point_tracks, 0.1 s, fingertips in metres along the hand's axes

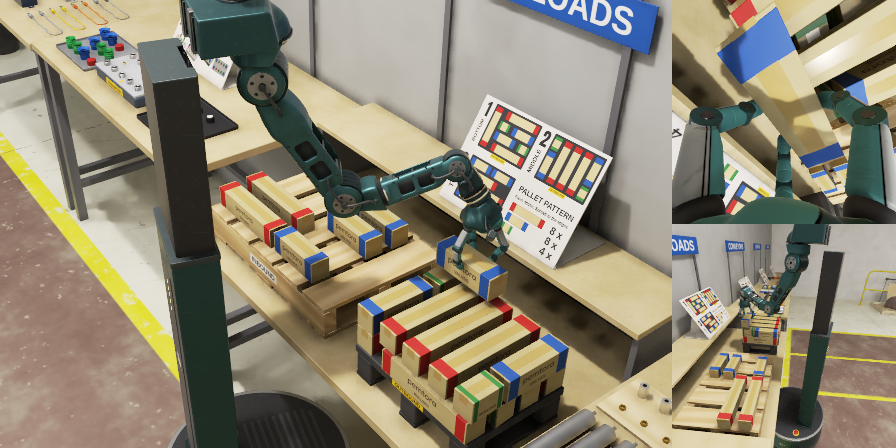R 335 77 2053, -1 83 55, -91 -23 34, 62, tips 0 -34 151, 44 25 153, -29 17 151. Base. Camera 1520, -1 -83 -56
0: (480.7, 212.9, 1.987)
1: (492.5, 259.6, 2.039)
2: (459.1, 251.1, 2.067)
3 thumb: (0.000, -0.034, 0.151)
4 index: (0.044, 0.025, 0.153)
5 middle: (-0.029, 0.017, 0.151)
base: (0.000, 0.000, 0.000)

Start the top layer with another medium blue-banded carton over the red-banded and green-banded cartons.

0: (479.9, 217.1, 1.996)
1: (489.1, 262.7, 2.050)
2: (461.8, 255.9, 2.074)
3 thumb: (0.000, -0.023, 0.148)
4 index: (0.014, 0.008, 0.144)
5 middle: (-0.013, 0.009, 0.145)
base: (0.000, 0.000, -0.001)
